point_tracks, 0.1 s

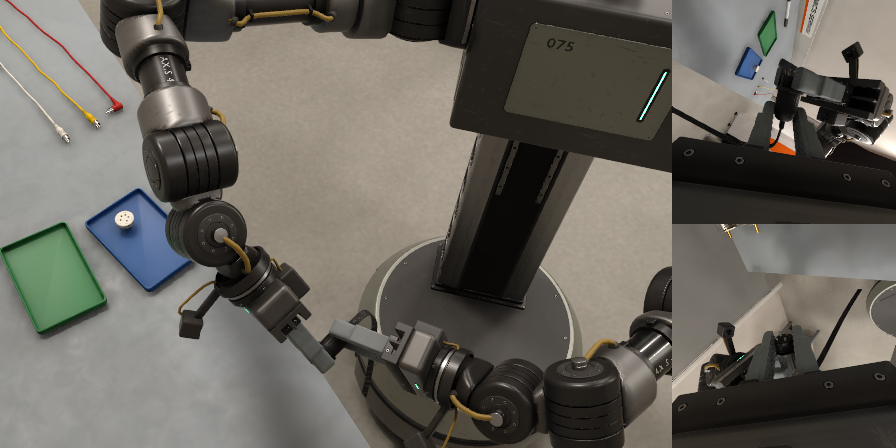R -22 157 951, 57 72 39, -39 -18 90, 21. L 11 132 957, -85 -28 45, -28 -48 -83, 24. Camera 1095, 5 -56 -82
0: (254.4, 285.8, 0.903)
1: (323.1, 361.4, 0.932)
2: (310.3, 349.8, 0.969)
10: (435.8, 370.2, 0.903)
11: (339.4, 327.4, 0.939)
12: (349.3, 340.6, 0.975)

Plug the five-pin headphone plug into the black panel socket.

0: (253.3, 286.4, 0.903)
1: (318.3, 359.3, 0.941)
2: (312.2, 353.6, 0.959)
10: (436.1, 369.4, 0.904)
11: (342.8, 329.8, 0.949)
12: (347.3, 335.9, 0.966)
